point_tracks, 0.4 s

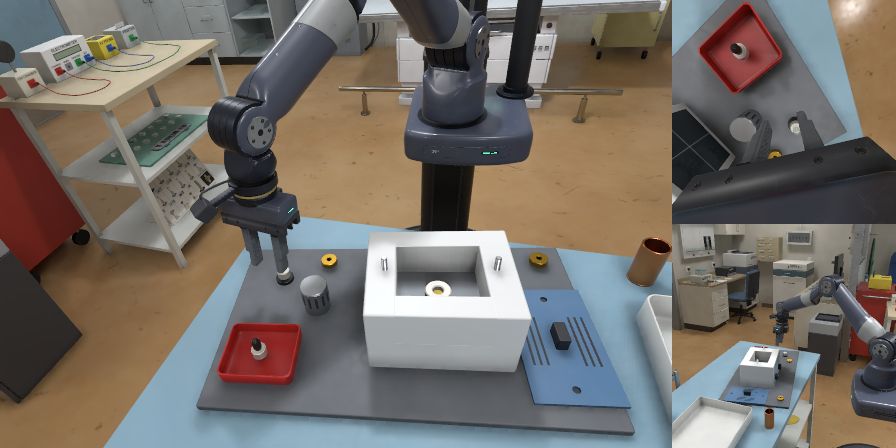R -108 58 655, 7 83 55, -90 -19 40, 38. Base. Camera 1345, -12 -77 -63
0: (255.1, 194.5, 0.589)
1: (283.5, 263.5, 0.643)
2: (253.3, 255.2, 0.666)
base: (0.000, 0.000, 0.000)

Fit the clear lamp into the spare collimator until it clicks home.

0: (258.4, 190.2, 0.616)
1: (289.3, 251.8, 0.680)
2: (261.0, 243.7, 0.704)
